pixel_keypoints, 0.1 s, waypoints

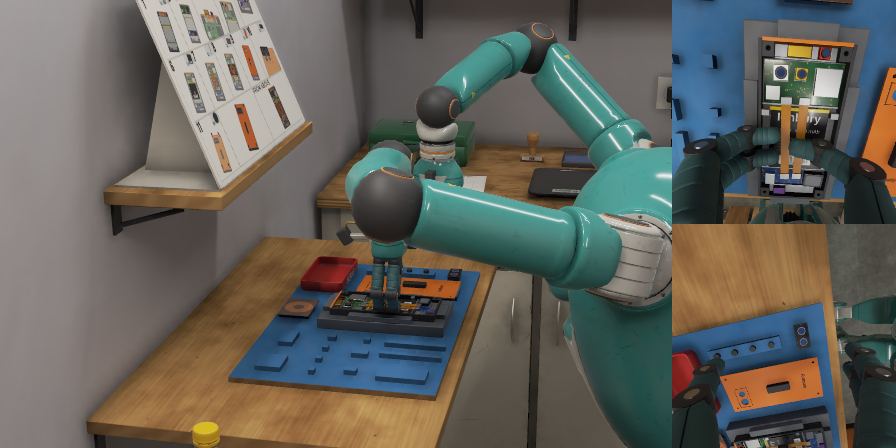R 175 27 1944, 2 95 31, 91 10 -39, 126, tips 0 -75 146, 12 74 147, -12 74 147. L 86 131 1770, 2 95 30, 23 -30 93, 8, tips 0 13 130, 12 -12 131, -12 -12 131. Base. Camera 1602, -2 -95 -30

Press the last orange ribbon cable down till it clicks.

R600422500t500500500i500500500m500500500 L552514502555616502551626502t500499499i500500500m500500499 B499500500
